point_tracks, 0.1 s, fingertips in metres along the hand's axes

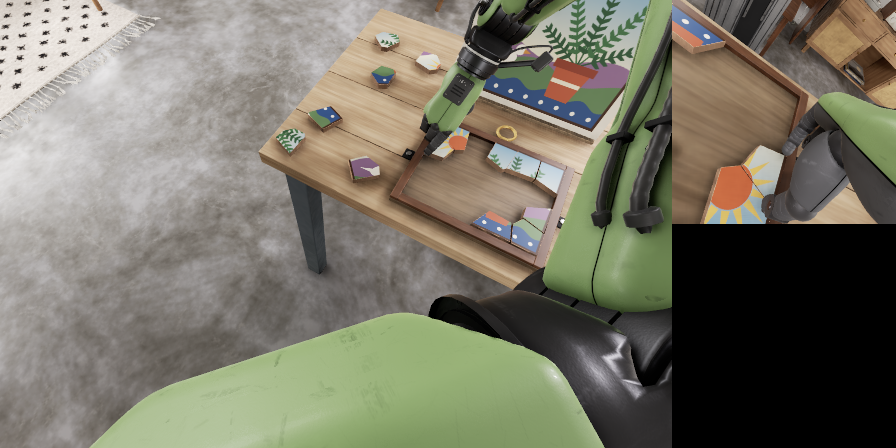R 198 -164 639, -1 28 96, -62 75 -23, 32, tips 15 14 124, 15 77 125, 7 45 63, -11 43 55. Base. Head -17 64. Camera 545, 0 -43 -90
0: (459.9, 98.6, 0.524)
1: (443.8, 129.4, 0.645)
2: (429.2, 147.8, 0.633)
3 thumb: (0.015, 0.014, 0.124)
4 index: (0.015, 0.077, 0.125)
5 middle: (0.007, 0.045, 0.063)
6 ring: (-0.011, 0.043, 0.055)
base: (0.000, 0.000, 0.000)
head: (-0.302, 1.121)

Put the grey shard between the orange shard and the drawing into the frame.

0: (473.2, 91.0, 0.517)
1: (455.3, 125.4, 0.638)
2: (437.9, 142.9, 0.625)
3 thumb: (0.015, 0.011, 0.124)
4 index: (0.015, 0.083, 0.125)
5 middle: (0.007, 0.044, 0.067)
6 ring: (-0.011, 0.042, 0.058)
